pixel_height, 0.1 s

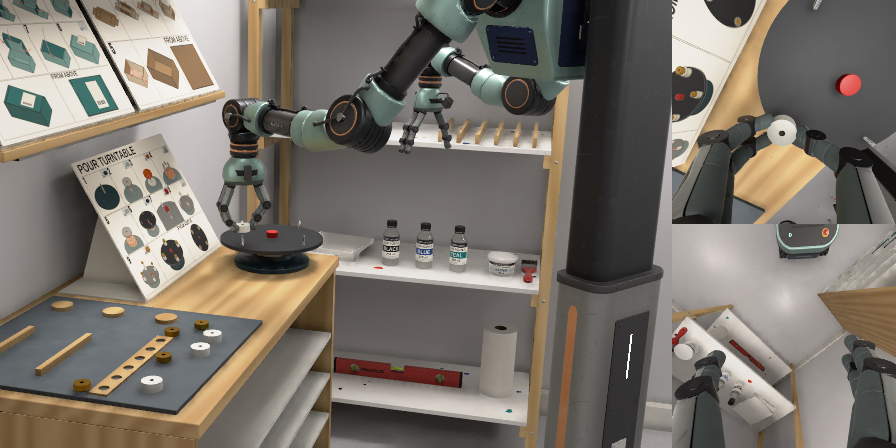R 243 368 2284, 0 100 0, -79 0 -61, 126, tips 0 -75 146, 12 74 147, -12 74 147. L -184 485 1879, 0 100 1, 95 0 32, 21, tips 0 19 145, 12 -19 146, -12 -19 146. Base. Camera 595, 1 25 97, 100 -3 0

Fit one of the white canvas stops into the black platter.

R426144227500500500500 L242226102500500500485t500476490i500520492m500520493 B500500500
